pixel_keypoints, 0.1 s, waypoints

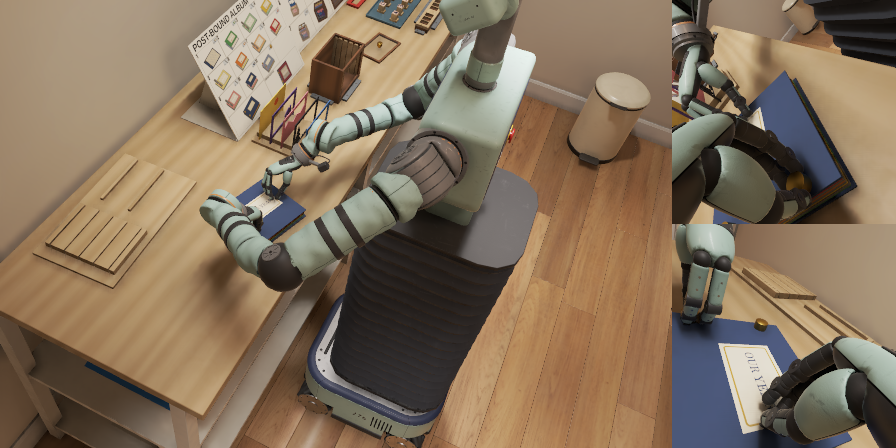R -160 -74 1718, -22 87 44, -96 -12 -24, 1, tips 12 32 105, 20 46 106, 5 46 105. L -211 26 1628, -12 63 77, -51 63 -59, 9, tips 13 -28 104, 21 -51 105, 5 -48 105. Base. Camera 1322, 11 -63 -76

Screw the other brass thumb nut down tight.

R446397505444461505433459504t500500500i500500500m500508505 L415466501411517502417511498t501480492i498511496m499509495 B500500500
